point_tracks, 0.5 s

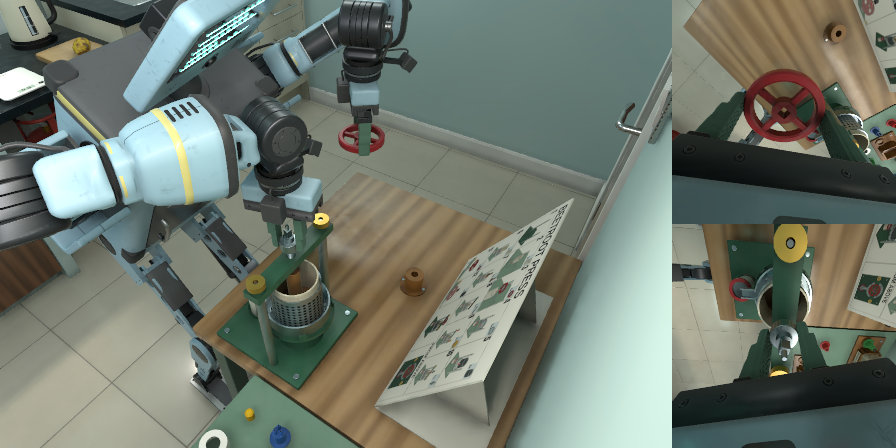R -77 26 757, 3 73 69, 95 19 -24, 31. L 49 -172 892, 2 72 69, 6 69 -72, 88. Base. Camera 1578, -3 -72 -69
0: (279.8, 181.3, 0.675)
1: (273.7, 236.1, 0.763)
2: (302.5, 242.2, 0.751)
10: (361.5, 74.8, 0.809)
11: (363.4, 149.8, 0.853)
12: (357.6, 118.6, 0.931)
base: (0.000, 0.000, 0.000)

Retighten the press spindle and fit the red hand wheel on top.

0: (278.6, 181.0, 0.673)
1: (282.8, 241.8, 0.751)
2: (292.1, 235.4, 0.761)
10: (361.3, 74.6, 0.809)
11: (363.0, 148.0, 0.857)
12: (357.8, 119.6, 0.927)
